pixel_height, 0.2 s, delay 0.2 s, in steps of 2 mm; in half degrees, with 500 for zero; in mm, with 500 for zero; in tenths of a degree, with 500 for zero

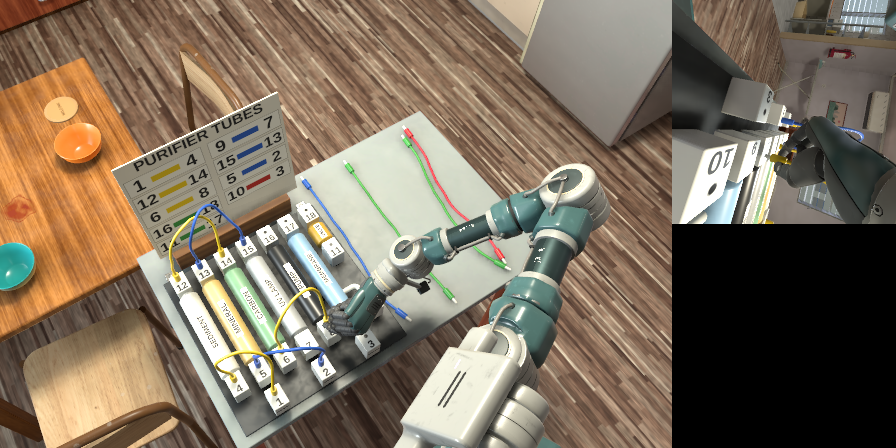R -21 1208 471, -82 56 12, -13 2 -99, 0, tips 14 37 124, 16 59 125, 7 45 62, -10 43 56, -22 41 51. Base. Camera 2092, 0 87 50, 100 1 0

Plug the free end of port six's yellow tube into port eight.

R329318436496500501500t507542475i509459474m500499500r500500500l501499501 B500500500
